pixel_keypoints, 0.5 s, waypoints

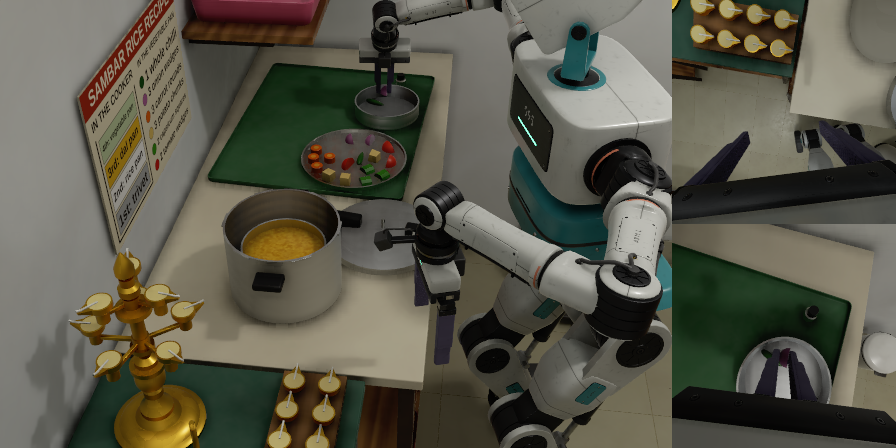R 129 -368 2275, 3 53 85, 100 1 -5, 17. L 162 175 1434, 2 78 62, -16 -61 78, 128. Base. Camera 1190, -3 -78 -62

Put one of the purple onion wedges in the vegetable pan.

R549263513541307513557307512 L597574500 B500500500
